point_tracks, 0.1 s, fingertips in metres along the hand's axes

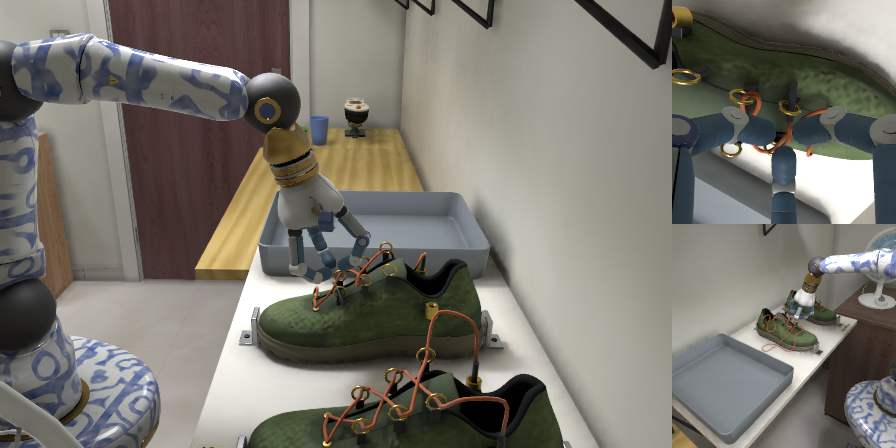R -1 67 811, 32 86 40, -93 19 32, 15, tips 0 -15 132, 14 8 132, -13 7 133. Base. Camera 1567, 1 -93 -37
0: (305.4, 196.0, 0.763)
1: (345.4, 268.5, 0.806)
2: (322.7, 272.6, 0.817)
3 thumb: (0.000, -0.015, 0.132)
4 index: (0.014, 0.008, 0.132)
5 middle: (-0.013, 0.007, 0.133)
base: (0.000, 0.000, 0.000)

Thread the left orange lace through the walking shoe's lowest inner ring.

0: (307.4, 199.1, 0.750)
1: (345.4, 270.9, 0.800)
2: (323.2, 272.3, 0.814)
3 thumb: (0.000, -0.015, 0.133)
4 index: (0.013, 0.008, 0.132)
